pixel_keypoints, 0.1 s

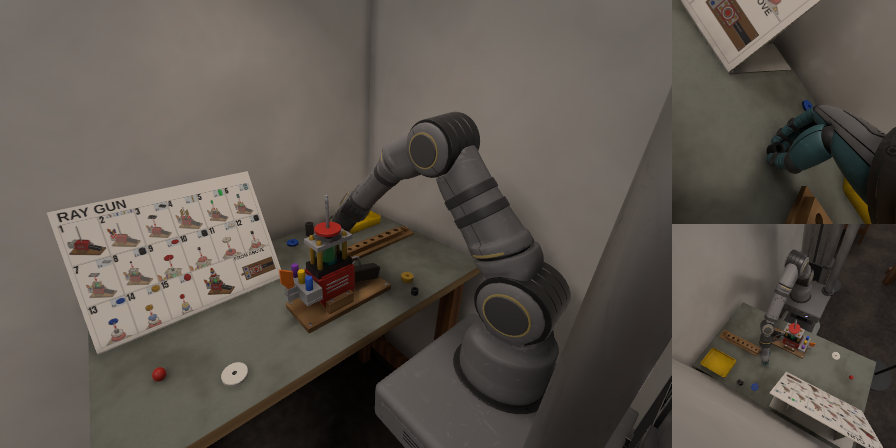R -39 102 906, 3 89 45, -78 -26 57, 10, tips 13 23 105, 20 47 106, 6 46 106. Base. Camera 507, -3 -89 -45

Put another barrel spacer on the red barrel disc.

R484489493487547497483544490t501515496i499494498m499494497 B500500500
